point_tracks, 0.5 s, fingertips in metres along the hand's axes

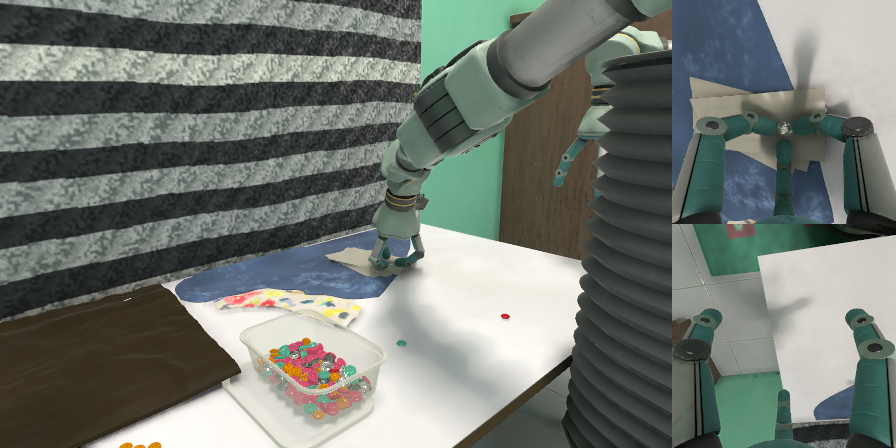R 504 -74 846, 4 97 26, -100 4 -1, 142, tips 0 -82 147, 71 41 147, -71 41 147. L 113 83 937, -7 82 57, 97 18 -15, 21, tips 0 18 133, 16 -9 133, -16 -9 132. Camera 335, -4 -97 -26
0: (605.7, 120.1, 0.815)
1: (639.9, 182.7, 0.847)
2: (556.1, 186.0, 0.845)
3 thumb: (0.000, -0.082, 0.147)
4 index: (0.071, 0.041, 0.147)
5 middle: (-0.071, 0.041, 0.147)
10: (396.5, 215.4, 0.868)
11: (397.8, 264.2, 0.934)
12: (378.8, 260.4, 0.940)
13 thumb: (0.000, 0.018, 0.133)
14 index: (0.016, -0.009, 0.133)
15 middle: (-0.016, -0.009, 0.132)

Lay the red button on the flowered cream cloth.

0: (605.7, 120.0, 0.815)
1: (640.0, 182.6, 0.847)
2: (556.1, 186.0, 0.845)
10: (413.1, 195.0, 0.822)
11: (417.9, 251.6, 0.875)
12: (394.9, 247.9, 0.885)
13 thumb: (0.000, 0.020, 0.133)
14 index: (0.018, -0.010, 0.133)
15 middle: (-0.019, -0.011, 0.132)
